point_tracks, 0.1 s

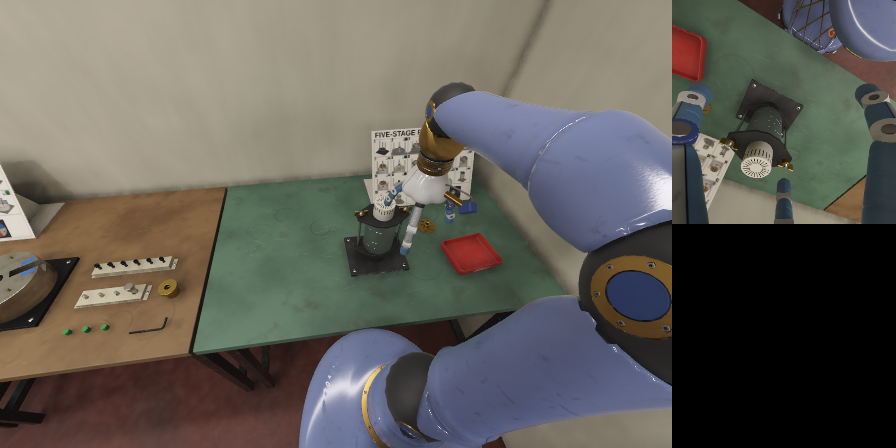R 174 -5 573, 0 66 75, -99 8 -7, 142, tips 0 -82 147, 71 41 147, -71 41 147. Base. Head -9 49. Camera 1617, 0 -66 -75
0: (427.3, 178.4, 0.482)
1: (447.6, 218.0, 0.578)
2: (377.2, 223.8, 0.567)
3: (0.000, -0.082, 0.147)
4: (0.071, 0.041, 0.147)
5: (-0.071, 0.041, 0.147)
base: (0.000, 0.000, 0.000)
head: (-0.149, 0.851)

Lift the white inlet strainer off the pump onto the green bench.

0: (419.0, 173.9, 0.502)
1: (441.5, 216.3, 0.591)
2: (371.1, 215.0, 0.594)
